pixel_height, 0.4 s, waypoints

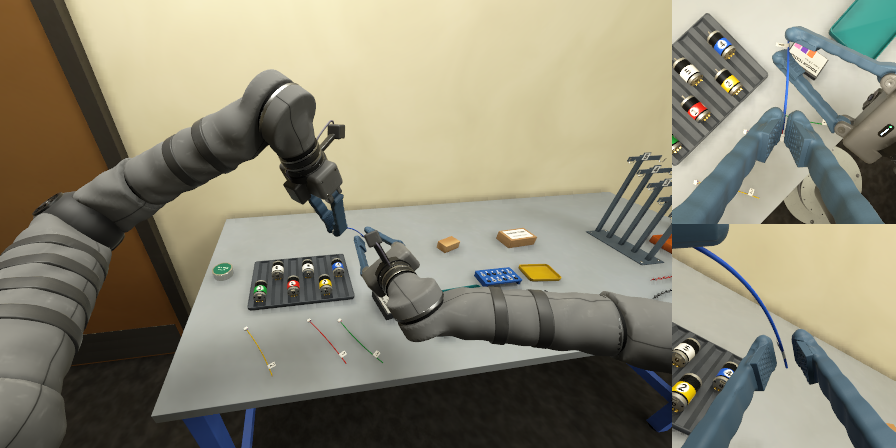R 69 365 524, -24 14 96, 75 -60 28, 16. L 1 290 458, 30 91 30, 70 0 -71, 2. Camera 599, 0 53 85, 100 0 0

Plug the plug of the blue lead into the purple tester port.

R365237234500499500484 L335225309500500500498
